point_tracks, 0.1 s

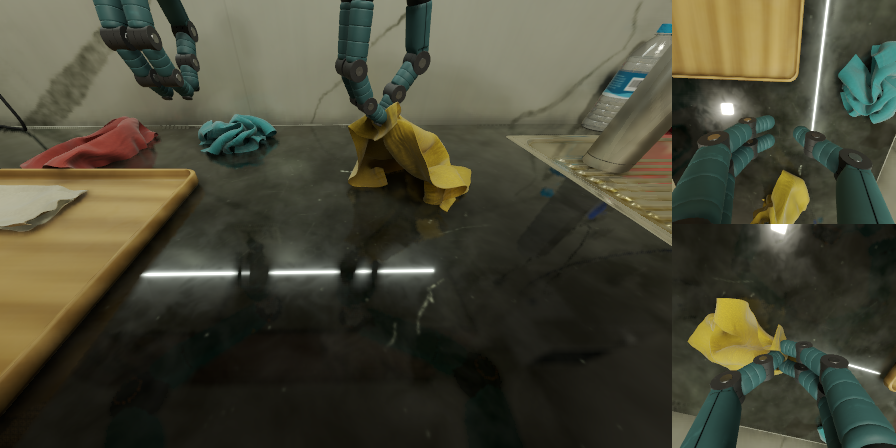R 46 -130 247, 1 74 67, -93 25 -26, 0, tips 0 -8 146, 12 3 146, -12 1 146. L -181 -168 261, 1 73 68, 1 -68 73, 20, tips 0 19 145, 12 -18 146, -12 -18 146. Base. Head 0 42. Camera 1051, 0 -74 -67
0: (395.0, -70.5, 0.167)
1: (384.7, 104.6, 0.250)
2: (368.6, 106.7, 0.245)
3: (0.000, -0.008, 0.146)
4: (0.012, 0.003, 0.146)
5: (-0.012, 0.001, 0.146)
10: (106.8, -96.6, 0.179)
11: (188.1, 75.5, 0.276)
12: (170.3, 82.7, 0.246)
13: (0.000, 0.019, 0.145)
14: (0.012, -0.018, 0.146)
15: (-0.012, -0.018, 0.146)
base: (0.000, 0.000, 0.000)
head: (-0.001, 0.734)

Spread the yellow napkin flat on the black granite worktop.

0: (365.0, -26.4, 0.176)
1: (364.5, 128.2, 0.259)
2: (348.6, 130.6, 0.254)
3: (0.000, 0.014, 0.134)
4: (0.012, -0.013, 0.139)
5: (-0.012, -0.014, 0.138)
10: (106.4, -97.4, 0.179)
11: (188.0, 75.2, 0.275)
12: (170.2, 82.3, 0.246)
